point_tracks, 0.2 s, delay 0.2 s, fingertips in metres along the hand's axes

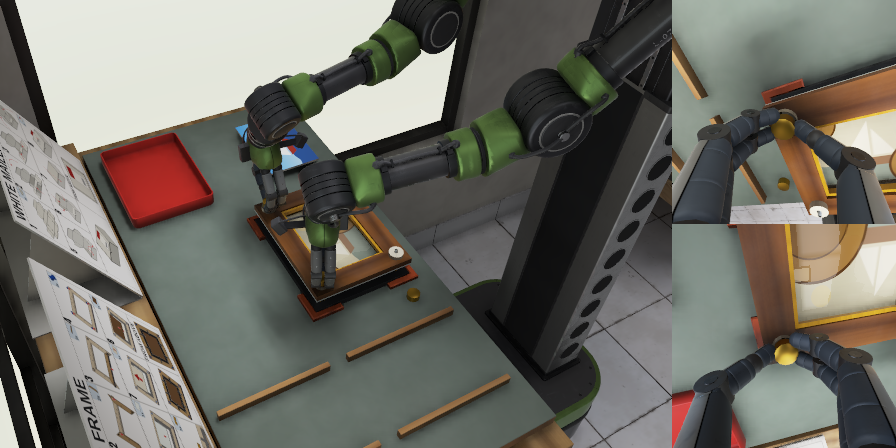R -129 -49 1350, 4 79 61, 46 53 -72, 15, tips 0 -16 145, 12 14 145, -12 18 146. L -26 89 1219, -3 81 59, -8 -59 80, 15, tips 0 18 145, 12 -13 145, -12 -16 147. Base. Camera 1886, 5 -70 -71
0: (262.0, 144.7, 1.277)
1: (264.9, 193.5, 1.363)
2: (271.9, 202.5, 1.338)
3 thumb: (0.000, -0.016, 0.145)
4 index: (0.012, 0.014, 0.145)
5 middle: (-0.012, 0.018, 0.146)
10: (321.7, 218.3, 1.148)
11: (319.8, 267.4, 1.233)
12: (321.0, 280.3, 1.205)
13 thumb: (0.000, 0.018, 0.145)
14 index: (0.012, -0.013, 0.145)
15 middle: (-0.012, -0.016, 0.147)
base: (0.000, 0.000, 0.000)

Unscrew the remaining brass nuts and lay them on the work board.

0: (254.8, 150.1, 1.262)
1: (260.8, 198.5, 1.348)
2: (271.1, 197.5, 1.347)
3 thumb: (0.000, -0.004, 0.140)
4 index: (0.012, 0.009, 0.143)
5 middle: (-0.012, 0.010, 0.143)
10: (312.5, 223.6, 1.137)
11: (314.5, 273.0, 1.220)
12: (325.3, 275.5, 1.213)
13 thumb: (0.000, 0.003, 0.140)
14 index: (0.012, -0.006, 0.143)
15 middle: (-0.012, -0.004, 0.142)
